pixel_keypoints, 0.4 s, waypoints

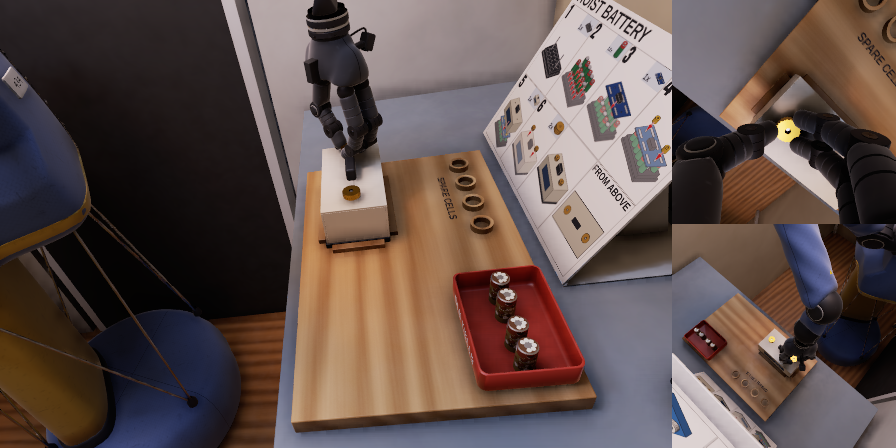R 17 -138 772, 15 76 64, 65 42 -64, 13, tips 0 -18 175, 15 19 178, -15 17 177. Base. Camera 515, -15 -76 -64

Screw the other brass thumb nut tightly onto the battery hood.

R501271503511370498510379506t500505498i500495499m500497499 B500500500
